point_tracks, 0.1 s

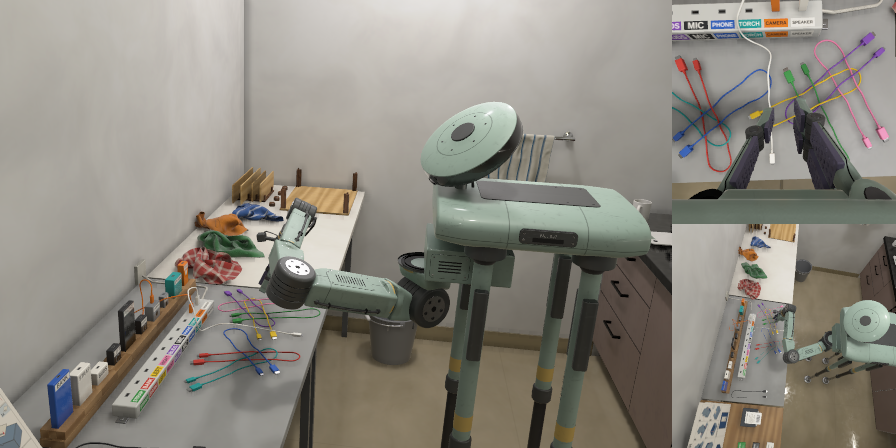R -202 174 1925, -44 83 34, 16 -30 94, 25. Base. Camera 1734, 4 -95 -31
0: (282.1, 249.3, 1.884)
1: (263.1, 286.3, 1.904)
2: (267.2, 280.3, 1.946)
base: (0.000, 0.000, 0.000)

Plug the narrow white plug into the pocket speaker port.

0: (284.6, 250.9, 1.876)
1: (272.2, 291.0, 1.895)
2: (276.2, 284.9, 1.937)
